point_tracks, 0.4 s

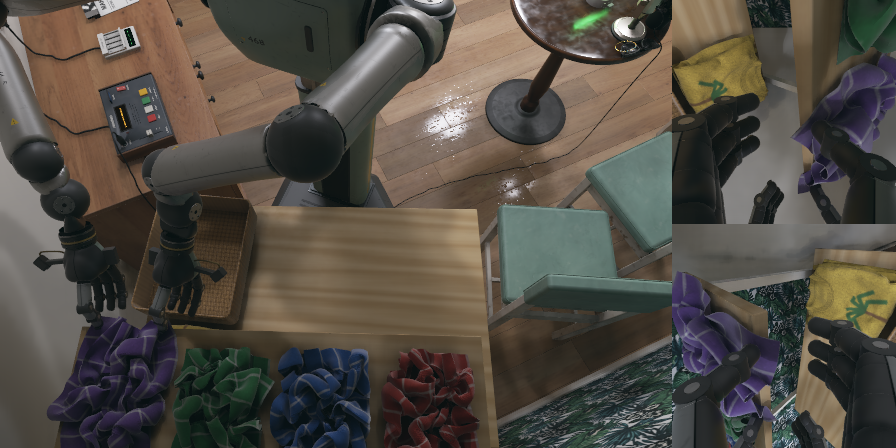R -456 172 912, 10 92 38, -7 -37 93, 45, tips 0 -32 145, 23 30 147, 0 30 147, -23 30 147. L -318 176 907, -19 90 40, -24 36 -90, 48, tips 0 35 145, 23 -31 146, 0 -30 147, -23 -31 147. Base. Camera 2008, -3 -38 -93
0: (84.1, 255.8, 0.867)
1: (96.0, 319.8, 0.882)
2: (108.9, 301.8, 0.942)
3: (0.000, -0.032, 0.145)
4: (0.023, 0.030, 0.147)
5: (0.000, 0.030, 0.147)
6: (-0.023, 0.030, 0.147)
10: (175.3, 260.3, 0.859)
11: (162.1, 322.9, 0.877)
12: (181.6, 304.4, 0.938)
13: (0.000, 0.035, 0.145)
14: (0.023, -0.031, 0.146)
15: (0.000, -0.030, 0.147)
16: (-0.023, -0.031, 0.147)
base: (0.000, 0.000, 0.000)

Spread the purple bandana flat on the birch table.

0: (82.9, 257.1, 0.862)
1: (96.5, 319.2, 0.885)
2: (106.7, 304.9, 0.931)
3: (0.000, -0.026, 0.145)
4: (0.023, 0.023, 0.147)
5: (0.000, 0.022, 0.147)
6: (-0.023, 0.023, 0.147)
10: (173.6, 260.9, 0.855)
11: (162.6, 321.7, 0.879)
12: (178.2, 306.9, 0.927)
13: (0.000, 0.028, 0.145)
14: (0.023, -0.023, 0.146)
15: (0.000, -0.023, 0.147)
16: (-0.023, -0.023, 0.147)
